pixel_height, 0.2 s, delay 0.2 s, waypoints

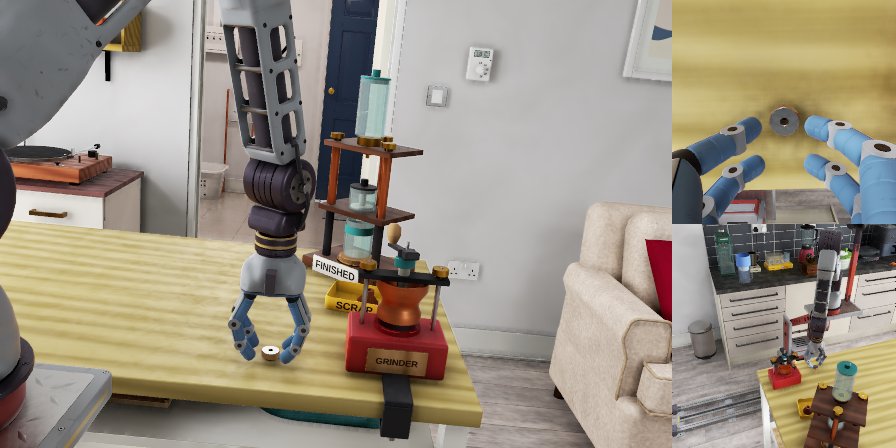R -60 424 827, 1 100 1, 100 -1 -2, 35, tips 19 -26 146, 18 25 147, -18 25 147, -18 -25 146. Base. Camera 454, 3 26 96, 100 -10 0

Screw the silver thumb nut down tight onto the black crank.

R268354016500499500482t500511500i500489500m500489500r500511500 B500500500
